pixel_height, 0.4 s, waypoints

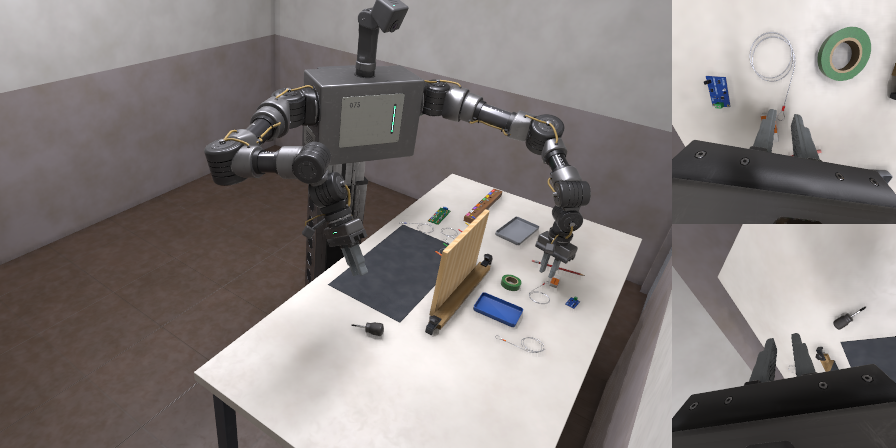R 100 758 982, 41 80 -44, -45 59 67, 22. L 739 973 1300, 0 100 0, -60 0 80, 22. Base. Camera 1031, 3 54 84, 100 -6 0

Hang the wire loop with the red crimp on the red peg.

R358269273 L543282012500499500500 B500500500
